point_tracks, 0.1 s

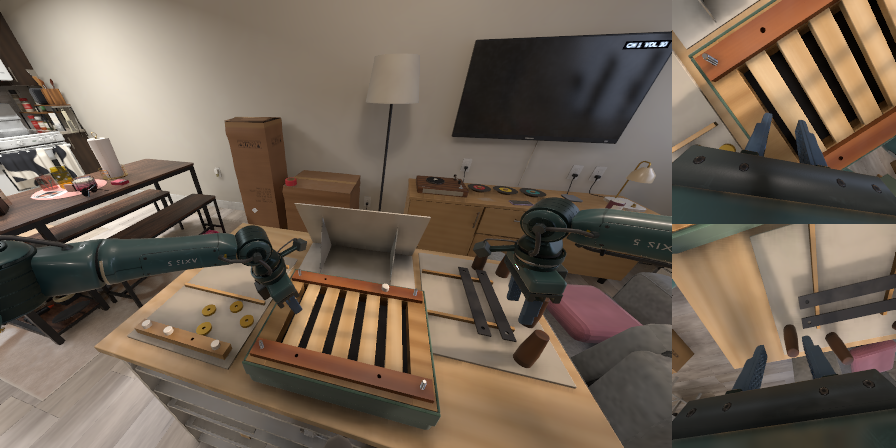R 385 173 471, 15 87 47, 25 -50 83, 50. L -106 194 556, 25 74 63, 52 45 -73, 34. Base. Camera 583, 0 -86 -52
0: (533.7, 260.4, 0.414)
1: (526.1, 319.7, 0.442)
2: (511.6, 292.8, 0.500)
10: (271.8, 272.2, 0.481)
11: (296.7, 308.9, 0.537)
12: (288.3, 293.7, 0.576)
base: (0.000, 0.000, 0.000)

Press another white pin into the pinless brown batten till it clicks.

10: (246.1, 278.7, 0.472)
11: (273.9, 315.5, 0.528)
12: (267.1, 299.6, 0.567)
